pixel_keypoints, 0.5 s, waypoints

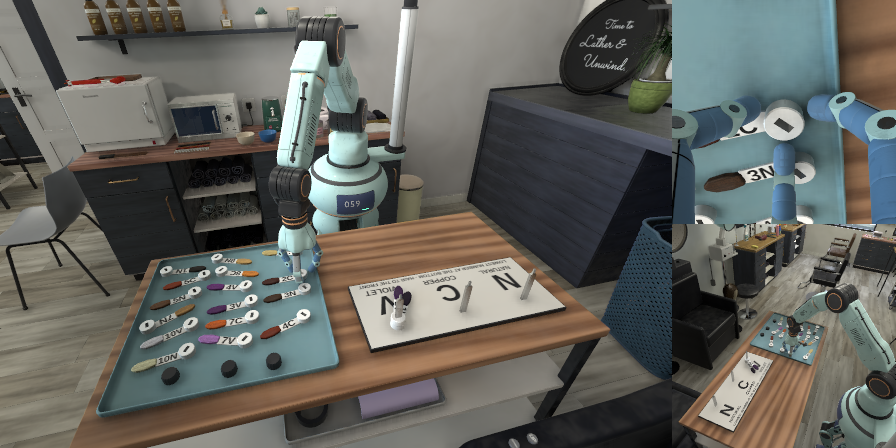R -91 124 831, 3 85 53, 86 24 -44, 41, tips 0 -28 146, 25 14 147, -25 15 147. Base. Camera 567, -3 -85 -53

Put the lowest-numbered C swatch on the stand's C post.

R460513501456566499473574504t500504501i496498500m504497500 B500500500
